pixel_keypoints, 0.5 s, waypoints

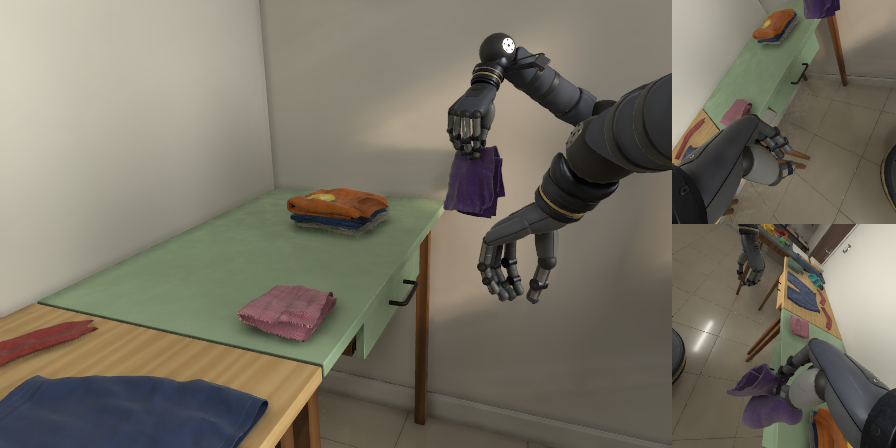R 287 -148 993, 4 95 31, -67 25 -70, 3, tips 15 35 125, 21 53 126, 9 54 127, -13 48 122, -27 49 109. L 254 89 656, 9 96 25, 58 15 -80, 10, tips 15 -34 125, 21 -60 126, 4 -59 125, -13 -59 122, -28 -62 109. Base. Camera 1201, -4 -95 -31

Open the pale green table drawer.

R641301500639390498636392502t506544476i498474487m496485492r500499500l500500500 L686468500t500500500i500500500m500499500 B500500500
